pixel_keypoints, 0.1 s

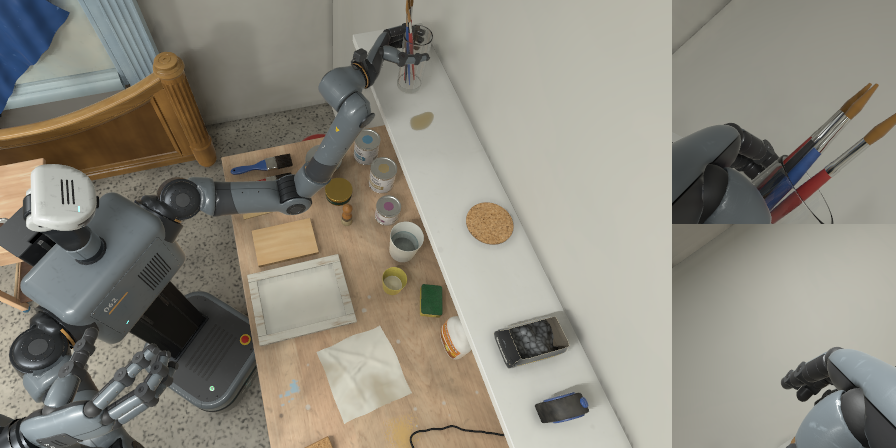R -278 160 577, 34 -77 54, 91 12 -41, 96, tips 17 -13 122, 29 106 124, 6 107 125, -18 107 121. L 191 -404 1011, 100 -6 5, 7 89 -45, 49, tips 16 -12 123, 26 -77 124, 6 -78 124, -16 -80 121. Camera 2240, 1 -45 -89

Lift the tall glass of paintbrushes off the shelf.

R241823522270667517334701520 L517234479571249478569223472t503470494i499517497m500510498r500505499
